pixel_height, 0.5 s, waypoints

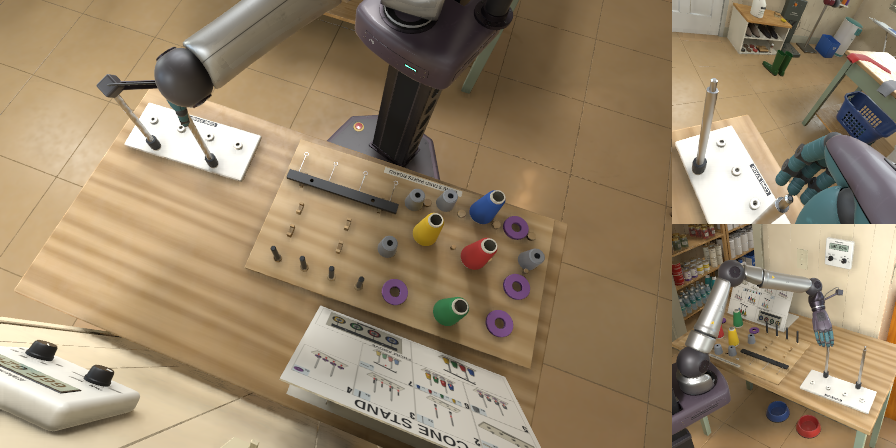R -285 635 463, -20 98 -6, -27 0 96, 39, tips 15 20 124, 21 75 125, 4 74 125, -13 71 122, -27 73 110. Base. Camera 871, 2 94 34, 100 -2 0

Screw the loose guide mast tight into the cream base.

R186115215487467532499t500500500i500499500m500500500r500502500l500502500 B500500500
